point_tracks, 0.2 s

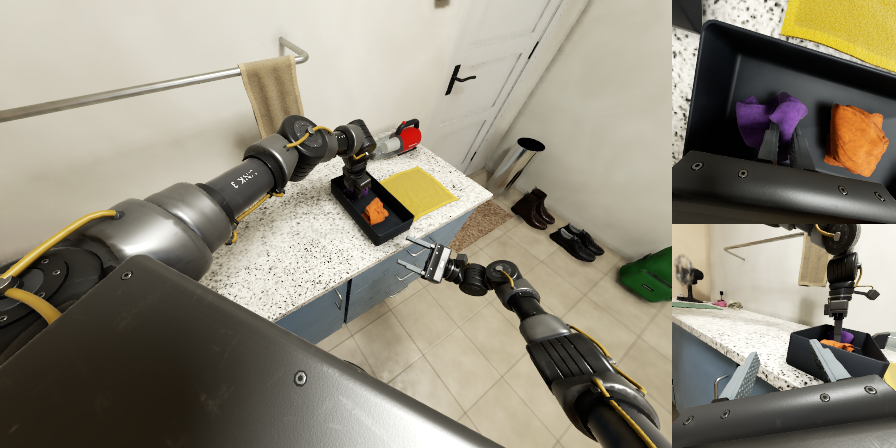R 216 83 697, -90 -39 19, 42 -88 21, 70. L 84 -120 879, 12 48 87, 56 69 -46, 14. Base. Head 25 52. Camera 915, 0 -62 -79
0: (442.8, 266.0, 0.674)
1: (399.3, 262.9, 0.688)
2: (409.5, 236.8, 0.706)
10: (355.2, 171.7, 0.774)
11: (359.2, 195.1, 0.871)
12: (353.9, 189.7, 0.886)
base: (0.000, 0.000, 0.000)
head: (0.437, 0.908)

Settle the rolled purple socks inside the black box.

0: (442.8, 266.0, 0.674)
1: (399.2, 262.9, 0.687)
2: (409.5, 236.8, 0.706)
10: (355.6, 166.1, 0.757)
11: (359.2, 190.2, 0.855)
12: (354.7, 185.6, 0.868)
head: (0.435, 0.908)
